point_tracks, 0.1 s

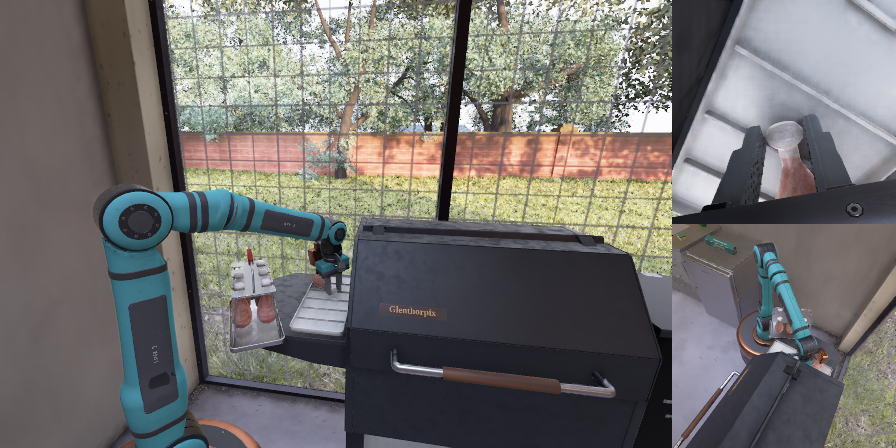R -8 231 1071, 4 93 36, -82 24 -52, 31. Base. Camera 1380, 1 -96 -26
0: (331.3, 258.1, 1.028)
1: (338.8, 285.7, 1.084)
2: (326.8, 290.8, 1.058)
base: (0.000, 0.000, 0.000)

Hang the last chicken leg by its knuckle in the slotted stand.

0: (331.3, 259.6, 1.030)
1: (338.8, 287.1, 1.086)
2: (326.8, 292.2, 1.060)
